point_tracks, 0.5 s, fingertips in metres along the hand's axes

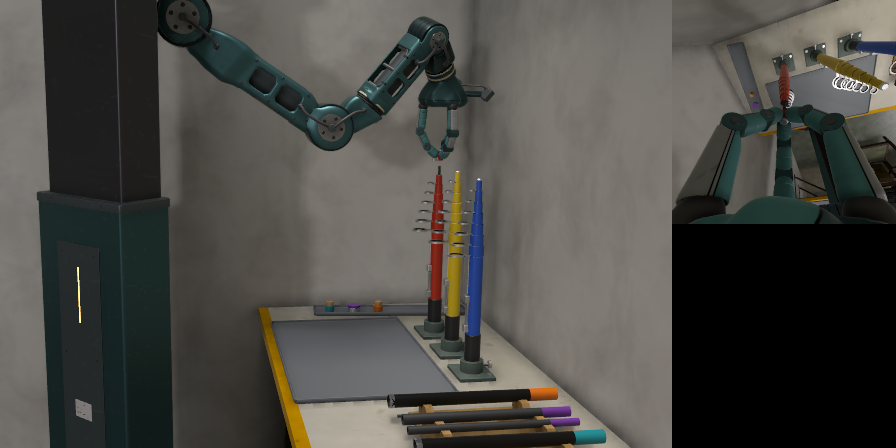R 218 -151 1781, -2 98 17, -59 13 -80, 5, tips 0 -11 152, 10 6 151, -9 5 152. Base. Camera 548, 1 -99 -17
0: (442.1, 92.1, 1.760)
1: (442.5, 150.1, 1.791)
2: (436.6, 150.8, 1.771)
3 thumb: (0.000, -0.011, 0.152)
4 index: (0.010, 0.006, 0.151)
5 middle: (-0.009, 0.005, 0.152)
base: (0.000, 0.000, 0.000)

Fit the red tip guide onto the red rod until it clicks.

0: (440.9, 94.1, 1.760)
1: (441.2, 152.1, 1.788)
2: (436.5, 152.7, 1.772)
3 thumb: (0.000, -0.004, 0.148)
4 index: (0.001, 0.001, 0.146)
5 middle: (0.001, 0.000, 0.146)
